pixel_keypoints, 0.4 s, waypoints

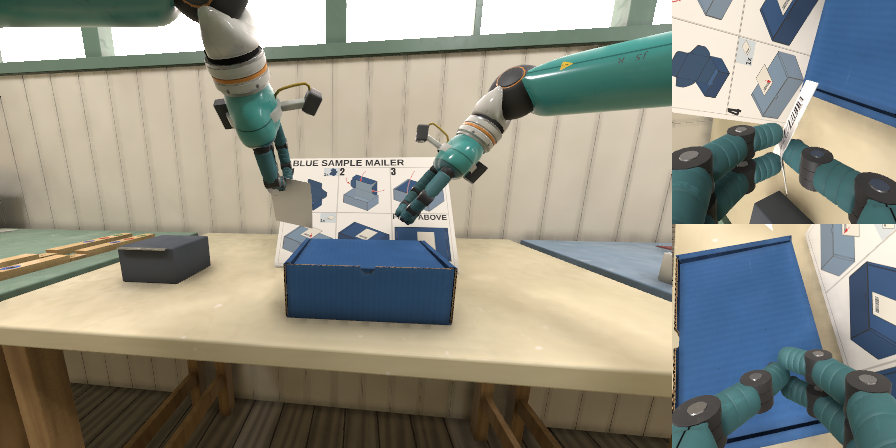R 127 -19 416, -60 75 28, 24 -17 96, 0, tips 0 -5 145, 12 4 147, -12 5 146. L -90 -71 380, 7 57 82, 12 81 -58, 0, tips 0 7 144, 12 -9 146, -12 -8 146. Base. Camera 1000, 0 -98 -17

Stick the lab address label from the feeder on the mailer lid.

R620398498571483499570481499t500502499i500498499m500498499 L493322483502438487499425488t500500500i500500500m500500500 B500500500
